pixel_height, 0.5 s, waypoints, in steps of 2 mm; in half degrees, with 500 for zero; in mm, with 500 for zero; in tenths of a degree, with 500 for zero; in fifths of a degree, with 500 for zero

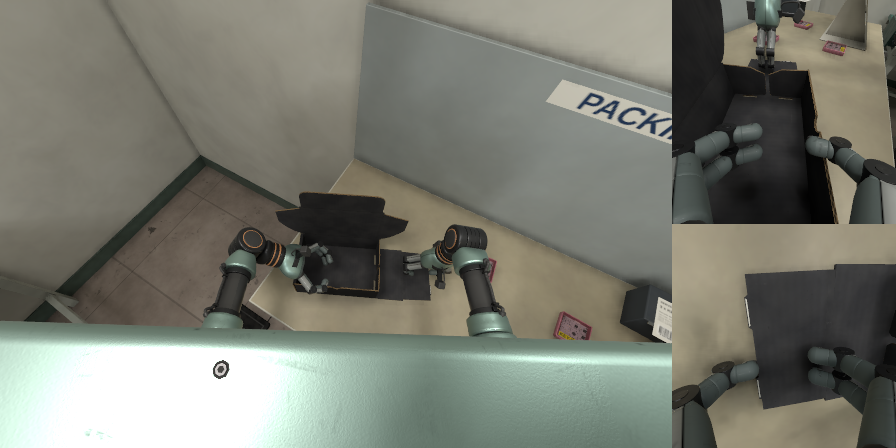R 251 824 275, -18 98 2, -98 -18 8, 47, tips 0 -33 129, 12 31 131, -12 31 131. L -18 752 249, 82 57 -8, -8 -2 -100, 41, tips 0 30 129, 12 -29 130, -12 -29 131. Base. Head 2 62. Camera 1629, 0 88 47, 100 0 0

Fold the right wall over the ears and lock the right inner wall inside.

R418269411502500522488t500503501i500500500m500500500 L328273435502500500501t500499502i500500500m500499500 B500500500
